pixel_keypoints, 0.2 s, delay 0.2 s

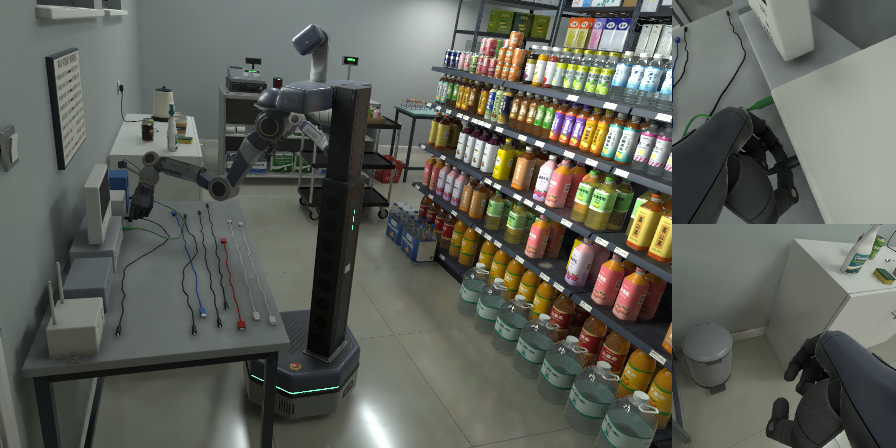R -341 -325 2323, -26 96 6, -88 -26 40, 10, tips 17 29 106, 17 65 108, 6 43 74, -10 40 66, -21 39 60. L -757 -12 1774, -43 87 27, -29 -41 87, 0, tips 18 -37 106, 19 -56 108, 7 -45 63, -10 -43 55, -22 -42 51. Base. Camera 752, 10 -92 -37

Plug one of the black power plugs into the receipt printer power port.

R435362500432399499425397501t501499501i500500500m500500500r500500499l500500500 L305451499295492499295495499t504473478i507526477m500499499r500499500l500500499 B500500500
